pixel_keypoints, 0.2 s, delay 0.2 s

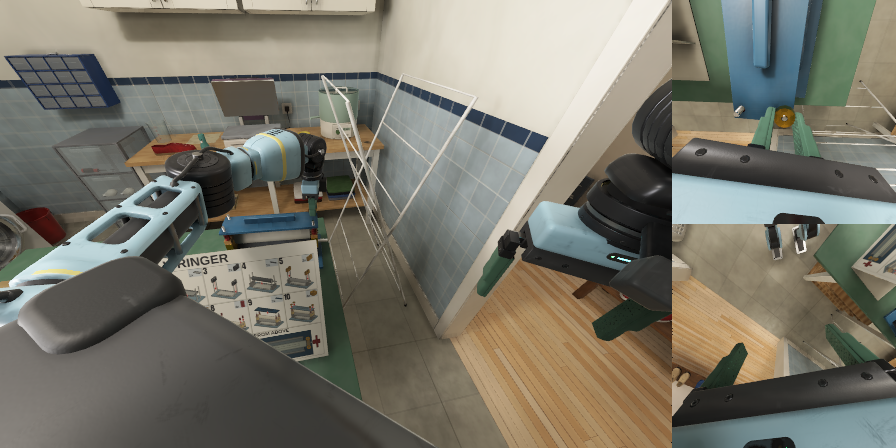R 247 97 269, 0 77 64, -89 -29 35, 110. L -76 -49 750, -2 78 63, 3 -63 78, 25. Base. Head 27 40. Camera 1440, 0 -77 -64

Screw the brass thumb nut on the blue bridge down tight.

R784507504773655502643587502 L474428502480474489472480513 B500500500
